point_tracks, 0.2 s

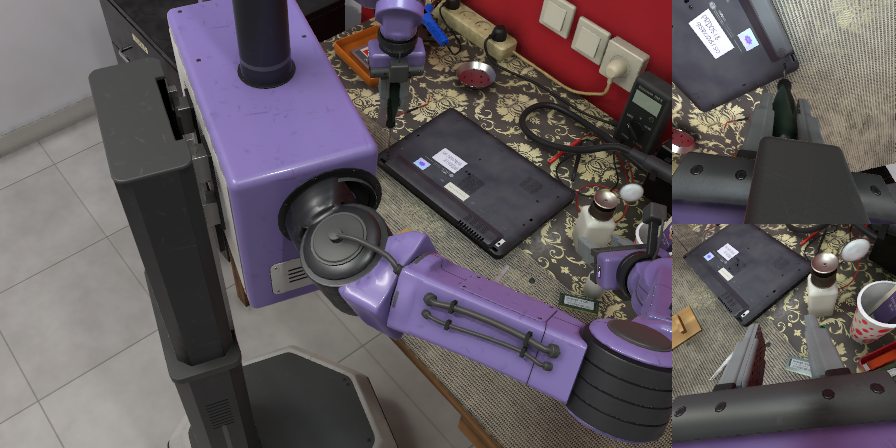R 411 35 1150, -8 -27 96, 99 -9 6, 42. L 106 -231 1378, 0 63 78, -100 6 -5, 23. Base. Camera 1096, -1 -63 -78
0: (635.9, 270.8, 1.035)
1: (580.1, 247.0, 1.148)
2: (618.7, 243.5, 1.152)
10: (395.9, 46.0, 1.285)
11: (380.3, 99.2, 1.377)
12: (403.3, 98.0, 1.379)
base: (0.000, 0.000, 0.000)

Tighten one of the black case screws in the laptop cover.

0: (635.9, 271.0, 1.035)
1: (580.0, 247.1, 1.148)
2: (618.7, 243.7, 1.152)
10: (395.7, 49.0, 1.290)
11: (386.4, 101.5, 1.383)
12: (397.0, 101.0, 1.384)
